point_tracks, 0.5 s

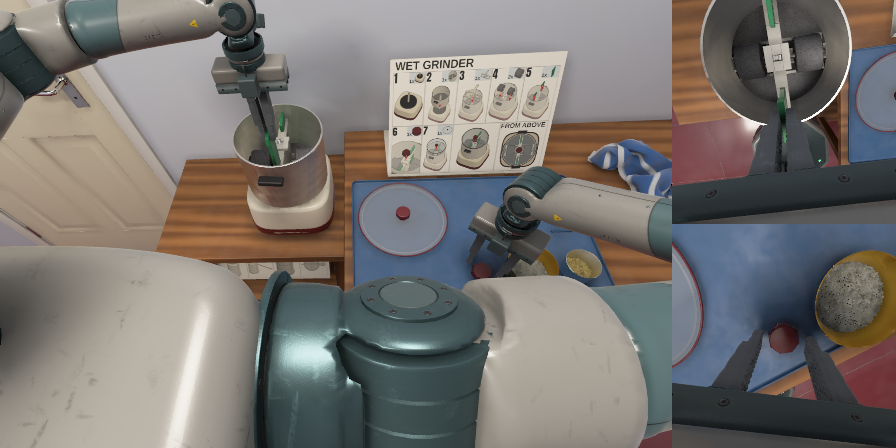R 333 93 777, 6 55 84, 76 52 -39, 56. L -146 -196 754, 6 55 83, 100 -4 -5, 7. Base. Camera 767, -6 -55 -83
0: (503.0, 237.1, 0.677)
1: (469.1, 255.4, 0.792)
2: (500.6, 274.6, 0.763)
10: (253.5, 83.3, 0.654)
11: (273.8, 132.1, 0.753)
12: (261.5, 132.7, 0.754)
base: (0.000, 0.000, 0.000)

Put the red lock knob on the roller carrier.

0: (499.1, 243.4, 0.697)
1: (466.6, 260.3, 0.812)
2: (497.2, 279.2, 0.782)
10: (255.2, 88.9, 0.664)
11: (273.4, 136.4, 0.764)
12: (264.4, 136.8, 0.765)
